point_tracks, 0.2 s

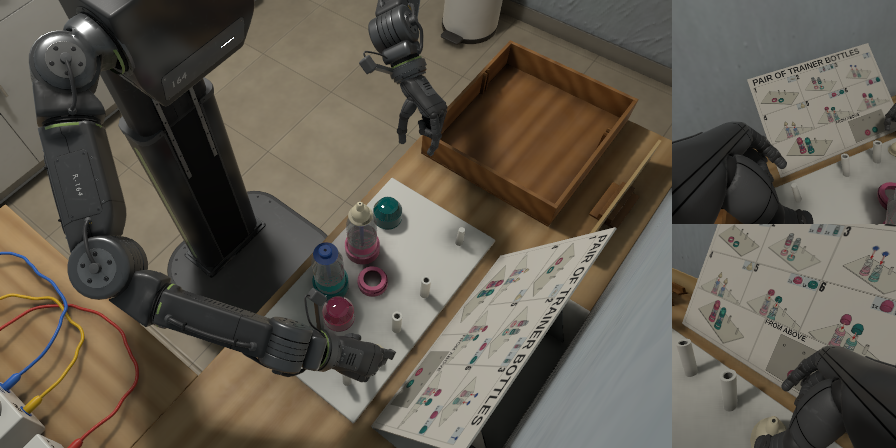R 65 211 1042, 28 5 96, 90 34 -28, 33, tips 13 8 104, 12 70 105, 5 37 63, -8 34 56, -18 33 50. L 146 -144 1081, -12 85 52, -78 -41 48, 31, tips 12 -9 105, 12 -68 105, 5 -36 62, -9 -34 55, -18 -33 50. Base. Camera 1074, -6 -52 -85
0: (355.2, 355.7, 0.927)
1: (358.7, 338.4, 1.049)
2: (386.4, 350.5, 1.035)
3: (0.013, 0.008, 0.104)
4: (0.012, 0.070, 0.105)
5: (0.005, 0.037, 0.063)
6: (-0.008, 0.034, 0.056)
7: (-0.018, 0.033, 0.050)
10: (430.0, 78.2, 1.018)
11: (404.5, 138.2, 1.093)
12: (428.2, 147.9, 1.069)
13: (0.012, -0.009, 0.105)
14: (0.012, -0.068, 0.105)
15: (0.005, -0.036, 0.062)
16: (-0.009, -0.034, 0.055)
17: (-0.018, -0.033, 0.050)
base: (0.000, 0.000, 0.000)

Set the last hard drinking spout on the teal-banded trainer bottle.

0: (355.6, 357.4, 0.934)
1: (358.9, 339.9, 1.056)
2: (386.6, 352.0, 1.041)
4: (0.013, 0.070, 0.105)
6: (-0.008, 0.034, 0.055)
10: (429.9, 78.2, 1.018)
11: (404.4, 138.2, 1.093)
12: (428.1, 147.9, 1.069)
15: (0.005, -0.037, 0.062)
17: (-0.017, -0.033, 0.049)
